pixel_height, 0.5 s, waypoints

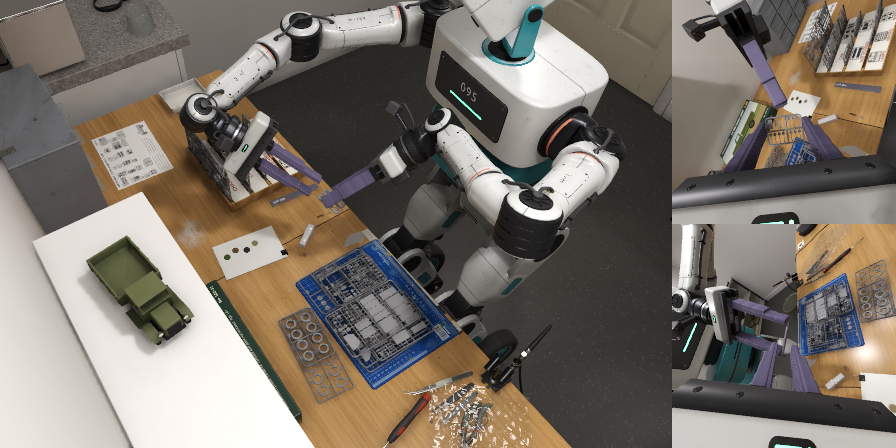R -31 897 799, 83 53 -21, -56 77 -31, 24. L 18 908 779, -79 61 -12, 28 52 81, 68. Base. Camera 1127, 2 79 61, 100 -2 0

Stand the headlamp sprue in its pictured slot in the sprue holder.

R321192219500500501500 L333194219500500500493
